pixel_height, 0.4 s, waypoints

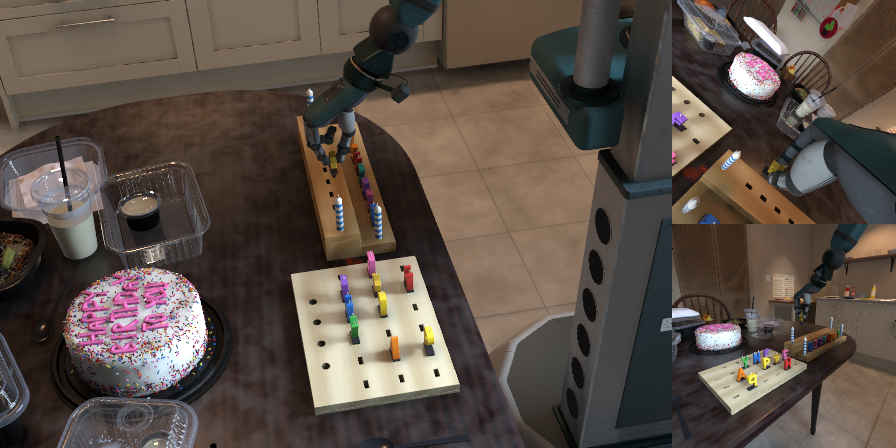R -54 853 1217, 1 100 -1, -99 1 -15, 0, tips 15 36 125, 16 58 126, 6 43 72. Base. Camera 1016, -4 63 77, 100 6 0

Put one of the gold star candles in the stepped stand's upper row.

R331180110501499502501t500503499i500498499m500500500
